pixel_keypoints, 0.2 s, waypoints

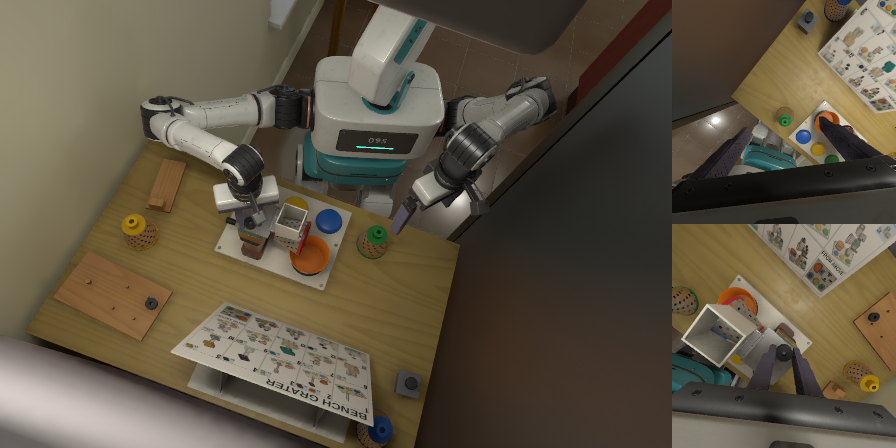R -207 -5 1038, -13 41 90, -96 19 -22, 30. L 185 -21 932, -13 40 91, -85 43 -31, 128. Base. Camera 1171, 13 -40 -91

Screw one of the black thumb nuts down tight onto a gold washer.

R411461500422493499406498501 L604444500557506500610463500 B499500500
